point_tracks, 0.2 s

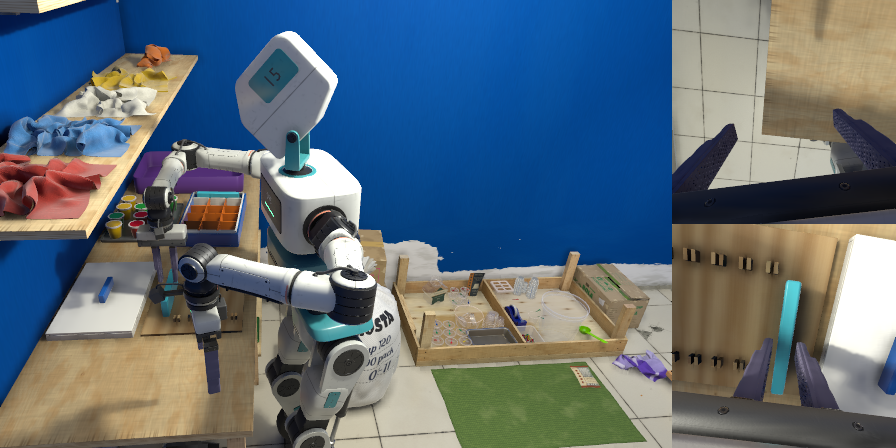R -495 156 1497, -4 88 48, -99 2 -12, 30. L -275 302 1093, -5 88 47, -37 -45 81, 128. Base. Camera 956, 5 -88 -47
0: (162.4, 240.8, 1.440)
1: (176.0, 275.6, 1.500)
2: (158.4, 276.1, 1.494)
10: (203.4, 319.1, 1.037)
11: (202.1, 341.2, 1.153)
12: (213.5, 388.0, 1.033)
base: (0.000, 0.000, 0.000)

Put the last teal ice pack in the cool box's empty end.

0: (162.3, 241.1, 1.440)
1: (175.7, 276.1, 1.499)
2: (158.1, 276.6, 1.493)
10: (203.4, 319.2, 1.037)
11: (202.1, 341.2, 1.153)
12: (213.5, 388.0, 1.033)
